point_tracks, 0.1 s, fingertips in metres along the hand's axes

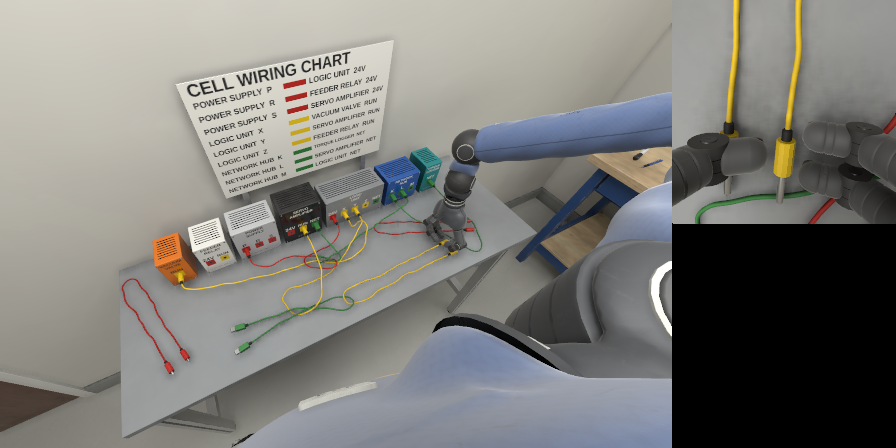R 366 62 979, 8 71 70, -47 -60 65, 21, tips 0 -23 159, 15 21 160, -15 21 161. Base. Head -26 52. Camera 828, 0 -62 -79
0: (448.6, 215.8, 0.895)
1: (445.8, 245.0, 0.965)
2: (437.2, 237.3, 0.993)
3 thumb: (0.000, -0.023, 0.159)
4 index: (0.015, 0.021, 0.160)
5 middle: (-0.015, 0.021, 0.161)
base: (0.000, 0.000, 0.000)
head: (-0.451, 0.899)

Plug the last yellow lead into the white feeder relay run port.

0: (447.9, 218.3, 0.902)
1: (445.1, 247.0, 0.973)
2: (436.6, 239.4, 0.999)
4 index: (0.015, 0.022, 0.160)
head: (-0.452, 0.899)
